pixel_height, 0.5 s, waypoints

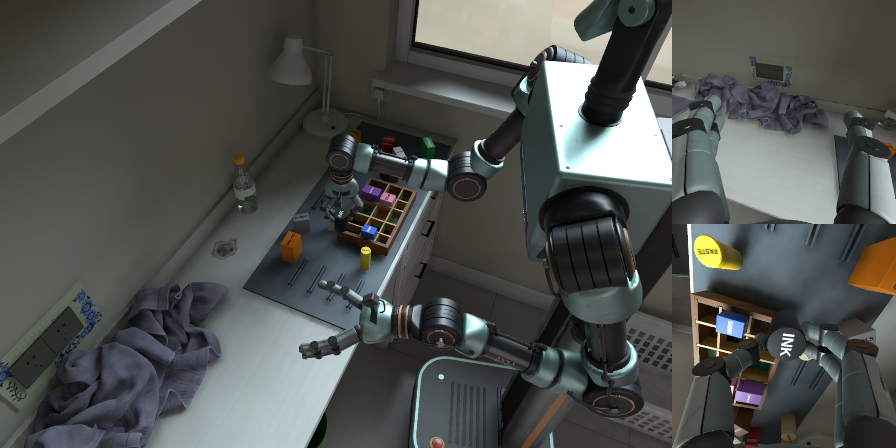R 3 1083 1006, -1 100 0, -100 -1 8, 32, tips 0 -24 145, 12 26 147, -12 25 146. L -46 857 531, -96 19 19, 19 0 98, 126, tips 0 75 145, 12 -74 147, -12 -74 147. Base. Camera 1210, -1 74 67, 100 1 0

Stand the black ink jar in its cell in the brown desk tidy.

R375204131500540500485t500510497i500491498m500492498 L317315354 B500500500
